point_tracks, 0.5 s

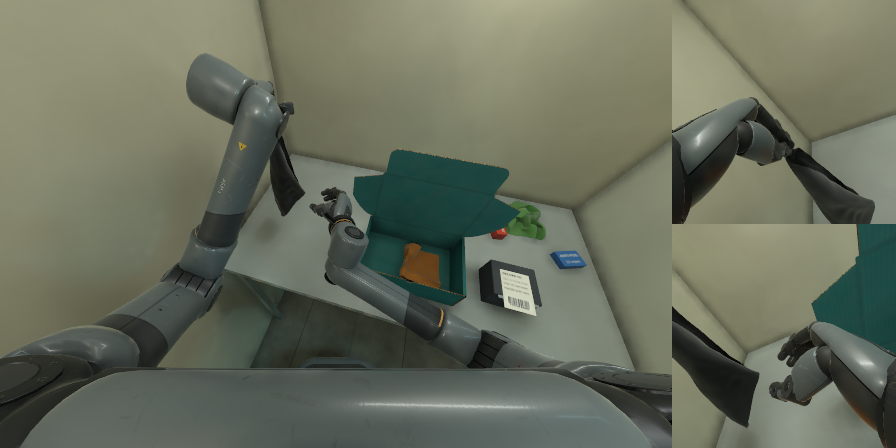R -46 -66 654, -68 -18 71, 63 -63 45, 36, tips 17 21 123, 26 73 124, 6 73 125, -15 73 121. L -153 -243 538, 0 26 97, 4 96 -26, 0, tips 15 -45 123, 24 -49 125, 6 -49 125, -13 -48 121. Base. Head 0 54. Camera 685, 0 -58 -81
0: (349.3, 205.2, 0.569)
1: (312.9, 206.0, 0.642)
2: (325.6, 194.8, 0.667)
3: (0.017, 0.021, 0.123)
4: (0.026, 0.073, 0.124)
5: (0.006, 0.073, 0.125)
6: (-0.015, 0.073, 0.121)
10: (253.9, 77.4, 0.422)
11: (271.1, 125.3, 0.536)
12: (271.4, 118.2, 0.541)
13: (0.015, -0.045, 0.123)
14: (0.024, -0.049, 0.125)
15: (0.006, -0.049, 0.125)
16: (-0.013, -0.048, 0.121)
base: (0.000, 0.000, 0.000)
head: (0.001, 0.949)

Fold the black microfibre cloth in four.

4: (0.026, 0.072, 0.124)
5: (0.006, 0.073, 0.124)
10: (249.6, 74.7, 0.424)
11: (270.4, 123.3, 0.537)
12: (272.3, 116.3, 0.542)
13: (0.022, -0.077, 0.105)
14: (0.022, -0.030, 0.115)
15: (0.006, -0.037, 0.118)
16: (-0.012, -0.049, 0.121)
